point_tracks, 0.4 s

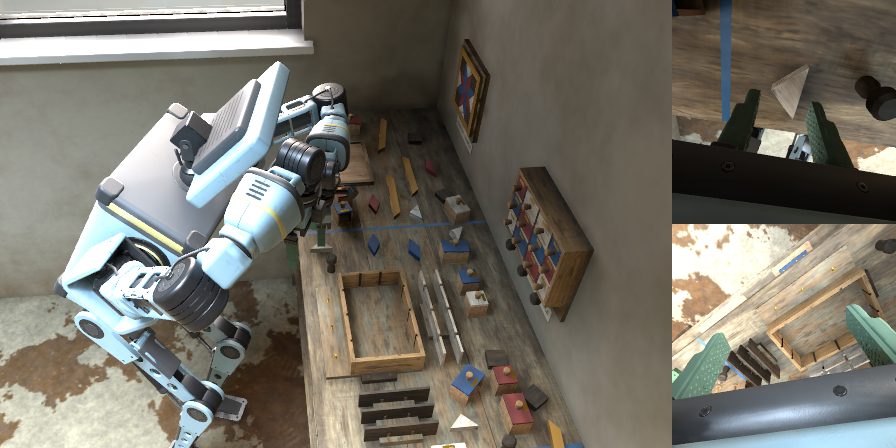R -68 39 1283, -2 74 68, 28 -65 71, 110. L -41 30 1684, -2 73 68, 6 68 -73, 44. Base. Camera 1211, 2 -74 -68
0: (300.8, 197.3, 1.202)
1: (291.5, 264.0, 1.237)
2: (311.4, 221.6, 1.330)
10: (320.0, 200.3, 1.602)
11: (320.3, 242.5, 1.660)
12: (319.2, 225.9, 1.707)
base: (0.000, 0.000, 0.000)

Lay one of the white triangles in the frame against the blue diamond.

0: (300.9, 197.4, 1.202)
1: (291.6, 264.1, 1.237)
2: (311.5, 221.7, 1.330)
10: (320.6, 205.8, 1.612)
11: (320.8, 247.5, 1.671)
12: (319.7, 230.9, 1.718)
